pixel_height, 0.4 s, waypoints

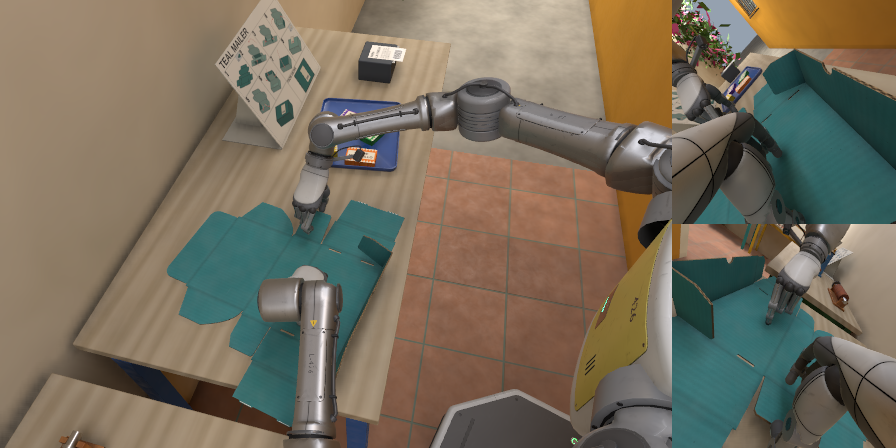R -76 919 742, 1 100 2, -44 2 -90, 32, tips 14 16 122, 17 82 123, 7 47 80, -11 43 71. L -83 940 520, -11 99 5, -38 0 -92, 51, tips 11 -4 133, 13 -96 135, 7 -47 79, -11 -43 70. Base. Camera 957, -2 78 62, 100 3 0

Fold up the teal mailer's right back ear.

R310224052520499490484t503518496i500500500m500500499r500500499 L311308001498500498497t500498500i503502501m500500499r500500500 B500500500
